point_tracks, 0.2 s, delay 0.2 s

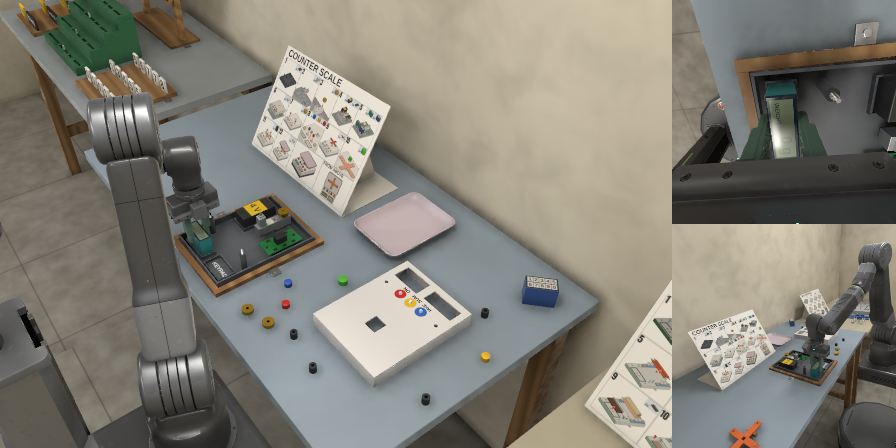R -322 23 1514, 2 76 65, 82 -39 43, 29. Base. Camera 1050, -1 -76 -65
0: (189.4, 192.7, 1.436)
1: (188.2, 237.2, 1.504)
2: (207.2, 228.9, 1.525)
base: (0.000, 0.000, 0.000)

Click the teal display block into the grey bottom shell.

0: (189.2, 192.6, 1.435)
1: (186.1, 237.9, 1.501)
2: (208.9, 228.0, 1.526)
